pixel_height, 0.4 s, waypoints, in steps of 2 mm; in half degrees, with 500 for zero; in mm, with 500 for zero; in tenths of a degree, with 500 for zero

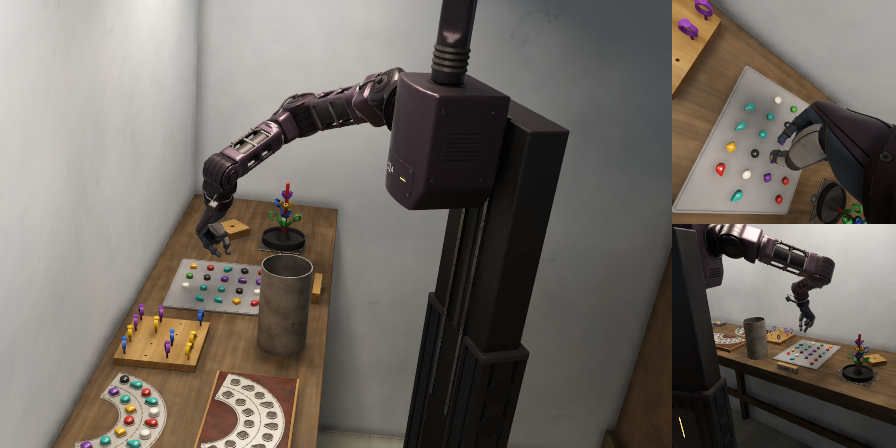R -182 776 1537, 51 86 -2, -81 48 33, 5, tips 13 27 105, 13 53 105, 5 36 62, -8 34 55, -18 33 50. Base. Camera 1740, 4 41 91, 100 -10 0

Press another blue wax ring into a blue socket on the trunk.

R203287476517480531501t500500500i500500500m500500500r500500499l500500500 B500500500
